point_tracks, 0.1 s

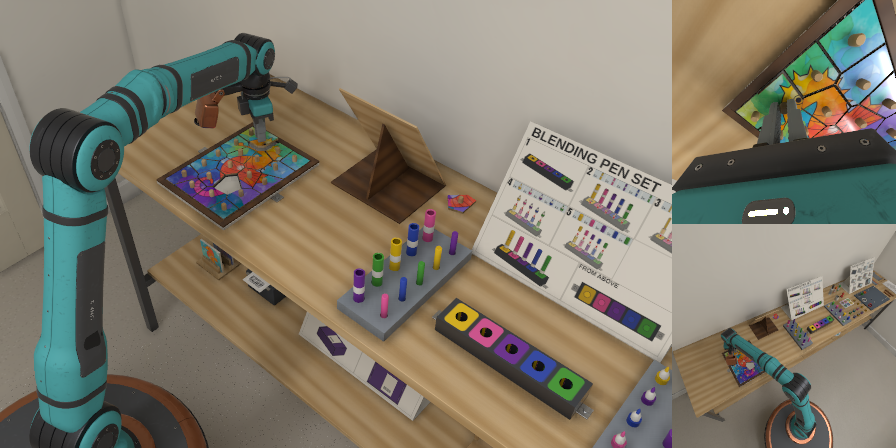R -187 -221 1739, 1 72 69, 36 65 -67, 11. Base. Camera 1092, -1 -72 -69
0: (255.3, 92.4, 1.655)
1: (257.7, 130.1, 1.749)
2: (261.2, 137.0, 1.728)
base: (0.000, 0.000, 0.000)

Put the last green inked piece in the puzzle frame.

0: (255.4, 93.1, 1.656)
1: (258.3, 131.9, 1.746)
2: (260.6, 136.4, 1.733)
